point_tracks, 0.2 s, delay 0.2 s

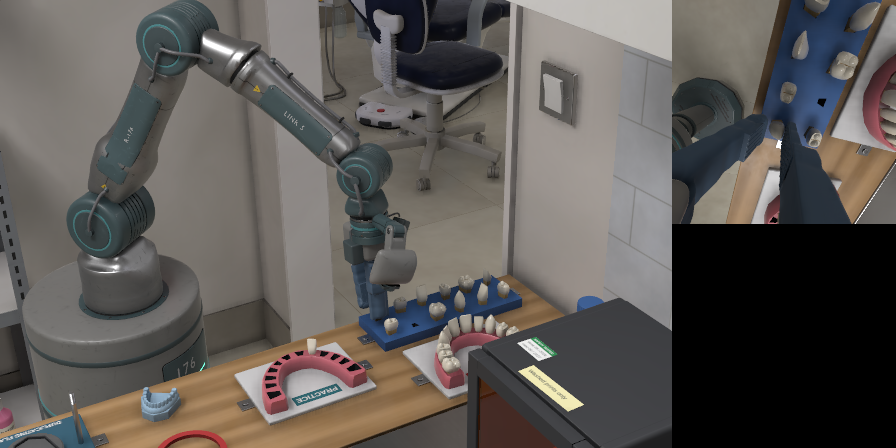R 70 145 1734, 10 92 37, 45 29 -85, 22. Camera 958, -4 -89 -46
0: (370.6, 243.5, 1.690)
1: (370.7, 304.2, 1.752)
2: (382.7, 313.2, 1.717)

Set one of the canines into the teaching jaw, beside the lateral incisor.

0: (370.3, 244.7, 1.692)
1: (370.4, 305.3, 1.754)
2: (382.3, 314.3, 1.719)
